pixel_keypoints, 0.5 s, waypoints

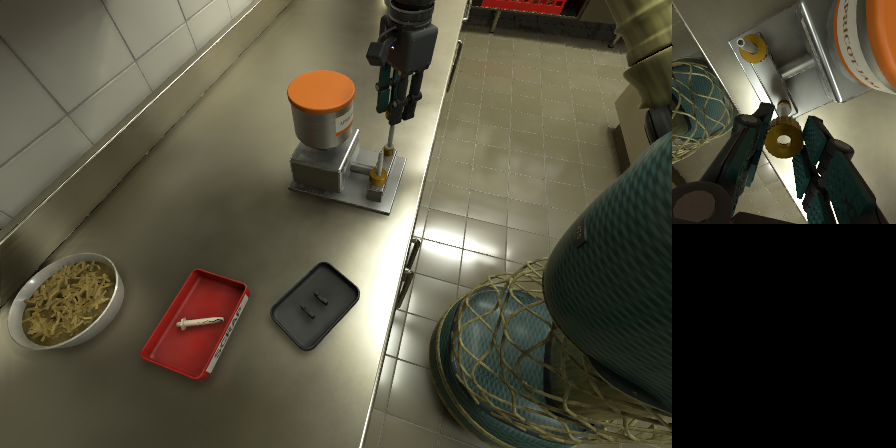R 112 -221 589, 2 56 83, -47 -72 50, 31. Camera 536, -2 -56 -83

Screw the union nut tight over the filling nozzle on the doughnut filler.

R567249543563351540551332532
